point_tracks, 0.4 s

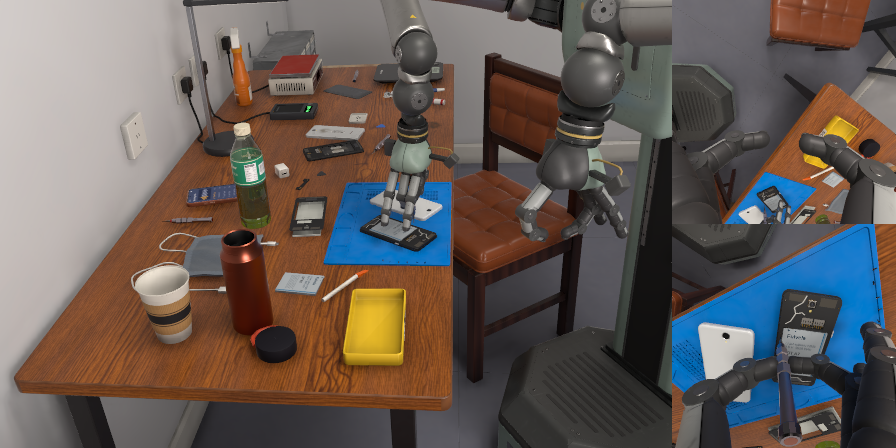R 154 -42 1470, 5 85 52, -47 48 -74, 5, tips 0 -13 129, 23 81 144, 0 10 131, -23 81 144. L 310 21 1030, -9 90 42, -92 9 -38, 26, tips 0 23 129, 23 -102 129, 0 -21 131, -23 -102 129. Base. Camera 770, -8 -87 -49
0: (411.4, 148.8, 1.408)
1: (413.3, 199.6, 1.479)
2: (408.4, 205.2, 1.461)
3: (0.000, -0.013, 0.129)
4: (0.023, 0.081, 0.144)
5: (0.000, 0.010, 0.131)
6: (-0.023, 0.081, 0.144)
10: (571.4, 158.4, 0.979)
11: (539.2, 239.1, 1.022)
12: (565.5, 236.1, 1.039)
13: (0.000, 0.023, 0.129)
14: (0.023, -0.102, 0.129)
15: (0.000, -0.021, 0.131)
16: (-0.023, -0.102, 0.129)
base: (0.000, 0.000, 0.000)

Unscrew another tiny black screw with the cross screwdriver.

0: (409.5, 148.6, 1.409)
1: (414.7, 200.2, 1.476)
2: (406.1, 202.9, 1.469)
3: (0.000, 0.008, 0.112)
4: (0.023, 0.082, 0.144)
5: (0.000, -0.023, 0.100)
6: (-0.023, 0.082, 0.144)
10: (571.2, 158.5, 0.980)
11: (538.9, 239.3, 1.022)
12: (565.4, 236.2, 1.039)
13: (0.000, 0.024, 0.129)
